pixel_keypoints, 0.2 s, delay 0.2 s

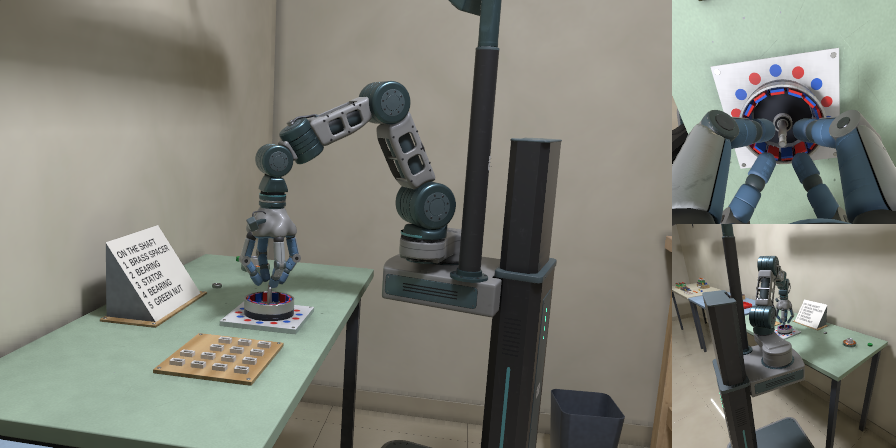R -148 119 1439, -5 98 17, -44 -17 88, 32, tips 0 -25 157, 26 0 157, 0 26 158, -26 0 158. Base. Camera 456, 5 -99 -16

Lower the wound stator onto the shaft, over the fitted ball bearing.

R433476535436557533427548536t500500500i501500500m500501500r500500500
